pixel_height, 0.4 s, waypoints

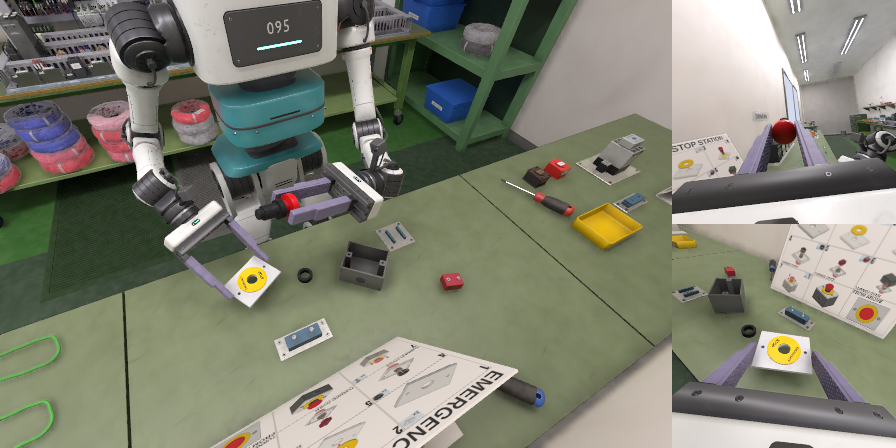R -181 580 345, 69 58 -43, -53 0 -85, 101. L -67 352 337, -74 -29 -60, -62 -4 78, 41. Base. Camera 638, 2 76 65, 100 -3 0

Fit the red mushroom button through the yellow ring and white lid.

R256275064500482499490 L293208284527506478490 B500500500
